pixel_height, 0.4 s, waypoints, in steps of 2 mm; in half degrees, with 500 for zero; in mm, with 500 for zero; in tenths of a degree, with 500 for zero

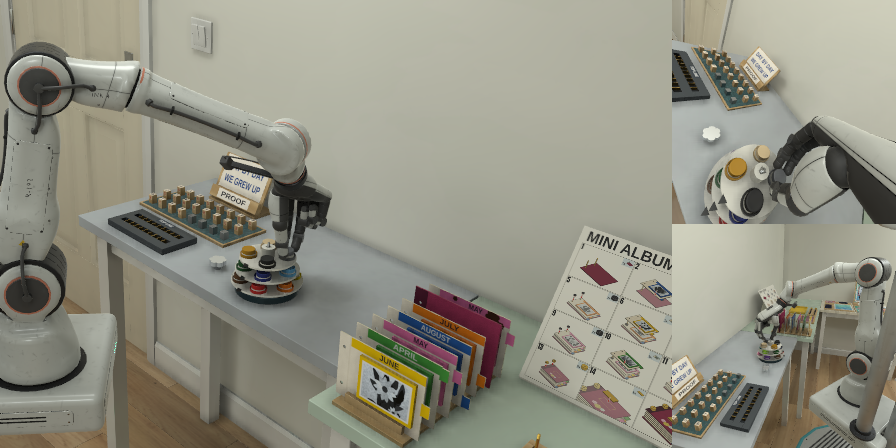R -46 689 1433, 0 100 -1, 26 1 96, 20, tips 22 45 176, 34 85 178, 9 86 178, -14 61 80, -31 59 73. Base. Camera 1595, 3 40 91, 100 -8 0

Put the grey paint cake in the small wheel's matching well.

R287245452500500500485t501508498i499497499m500496499r500500500l501500500
